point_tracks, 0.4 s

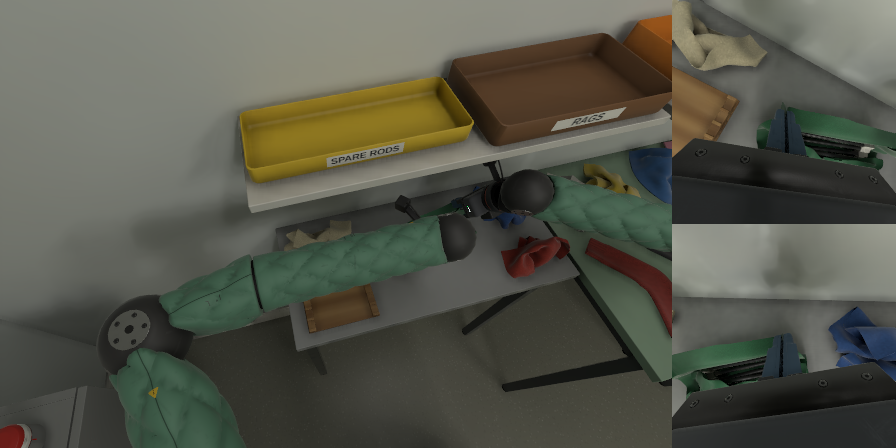R 313 -55 808, -26 2 97, 87 -43 24, 2. L 148 28 761, -26 3 97, 87 -43 24, 2. Base. Camera 748, -3 -52 -85
0: (491.7, 196.6, 0.692)
1: (453.9, 203.3, 0.805)
2: (460.5, 199.8, 0.811)
10: (422.5, 235.4, 0.645)
11: (400.1, 232.8, 0.764)
12: (392.6, 236.8, 0.758)
base: (0.000, 0.000, 0.000)

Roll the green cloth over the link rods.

0: (492.3, 196.1, 0.692)
1: (454.7, 202.8, 0.806)
2: (460.8, 199.6, 0.810)
10: (422.4, 235.5, 0.645)
11: (399.6, 233.2, 0.764)
12: (392.8, 236.9, 0.759)
